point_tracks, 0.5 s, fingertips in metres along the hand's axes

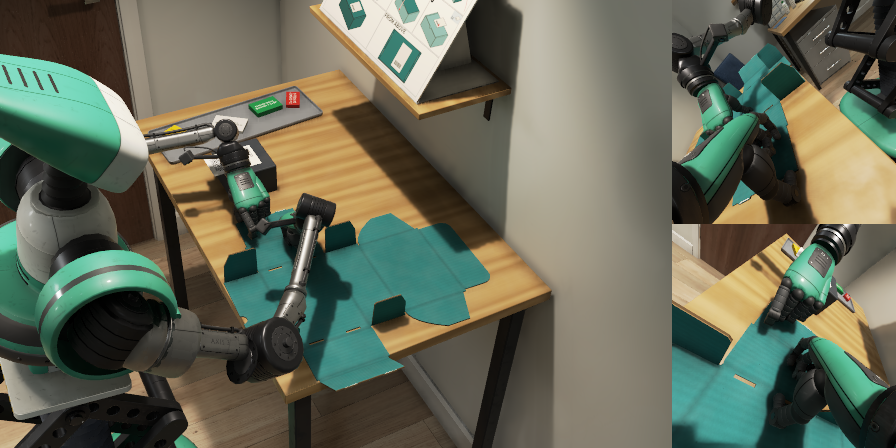R -91 66 1818, 0 77 63, -36 -59 72, 29, tips 16 15 107, 16 74 107, 6 44 74, -10 40 66, -21 39 59. L -198 15 1868, 4 81 59, -43 -52 74, 34, tips 17 -13 108, 16 -79 108, 6 -44 74, -10 -40 66, -22 -39 60. Base. Camera 1255, 2 -75 -66
0: (290.8, 209.7, 1.742)
1: (296.3, 260.7, 1.800)
2: (288.8, 246.5, 1.836)
3 thumb: (0.016, 0.015, 0.107)
4 index: (0.016, 0.074, 0.107)
5 middle: (0.006, 0.044, 0.074)
6 ring: (-0.010, 0.040, 0.066)
7 little: (-0.021, 0.039, 0.059)
10: (239.7, 184.6, 1.797)
11: (241.0, 223.6, 1.888)
12: (249.7, 236.5, 1.848)
13 thumb: (0.017, -0.013, 0.108)
14 index: (0.016, -0.079, 0.108)
15 middle: (0.006, -0.044, 0.074)
16 ring: (-0.010, -0.040, 0.066)
17 little: (-0.022, -0.039, 0.060)
base: (0.000, 0.000, 0.000)

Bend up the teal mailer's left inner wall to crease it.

0: (290.7, 213.7, 1.749)
1: (296.9, 265.9, 1.802)
2: (288.4, 250.3, 1.843)
3 thumb: (0.015, 0.015, 0.108)
4 index: (0.015, 0.087, 0.113)
6 ring: (-0.010, 0.041, 0.065)
10: (241.1, 180.7, 1.780)
11: (242.8, 221.5, 1.866)
12: (249.3, 231.2, 1.837)
13 thumb: (0.015, -0.017, 0.108)
14 index: (0.016, -0.079, 0.109)
17 little: (-0.021, -0.039, 0.060)
base: (0.000, 0.000, -0.001)
